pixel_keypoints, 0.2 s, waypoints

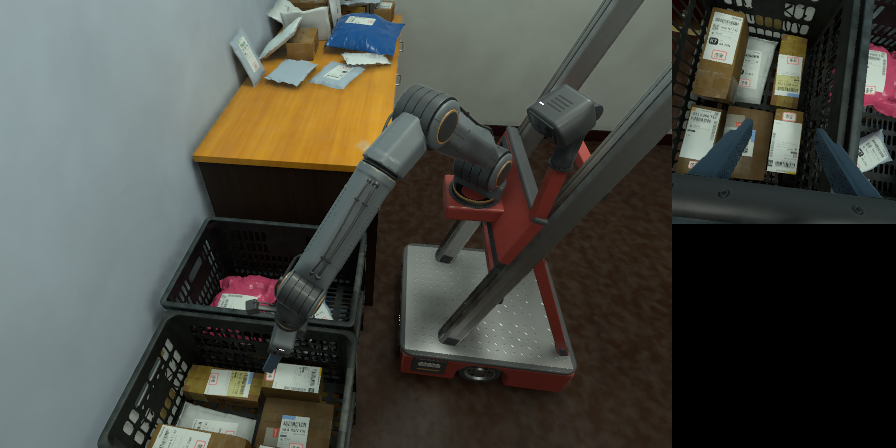R -154 307 981, -31 63 71, 12 -72 68, 84. Camera 1495, -3 -72 -70

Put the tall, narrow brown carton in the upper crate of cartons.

R446642477429709474439650478
